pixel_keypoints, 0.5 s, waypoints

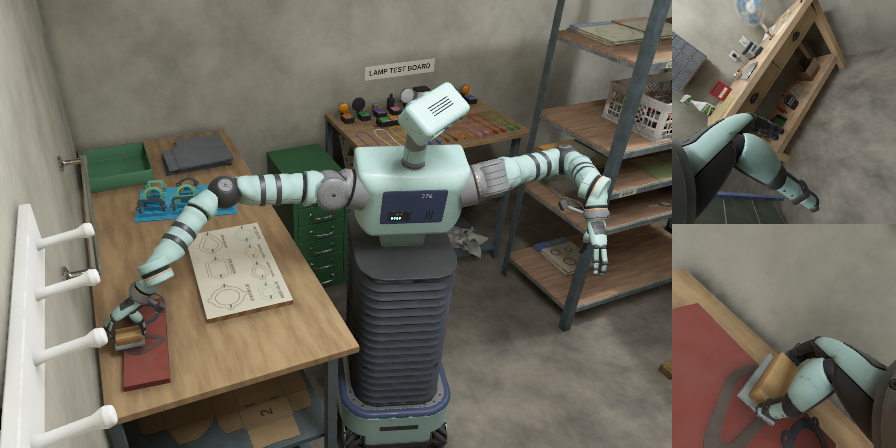R -542 289 1521, 0 84 55, -95 16 -25, 59, tips 14 3 105, 18 75 105, 4 76 105. L 696 102 1597, -1 84 55, -8 -54 84, 81, tips 13 10 103, 18 -89 104, 3 -89 105. Base. Camera 1126, 1 -84 -54

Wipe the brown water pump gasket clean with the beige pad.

R292614505313661504288669506t503544489i498470495m500483497 L762499500743538500759571500 B500500500
